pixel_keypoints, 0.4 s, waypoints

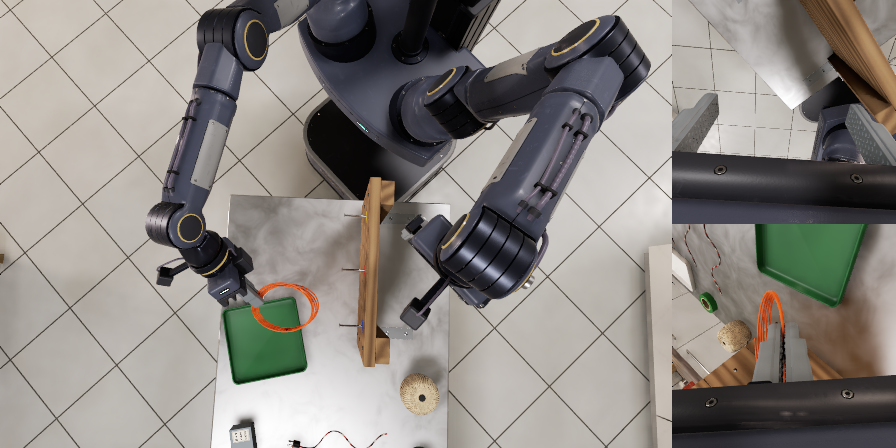R -149 138 833, 42 61 67, -27 -62 74, 2. L 148 57 655, 1 13 99, -67 -73 10, 110. Camera 1847, -1 -13 -99

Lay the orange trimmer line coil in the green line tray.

R384578520407658493406651490 L621551500569508500631607500
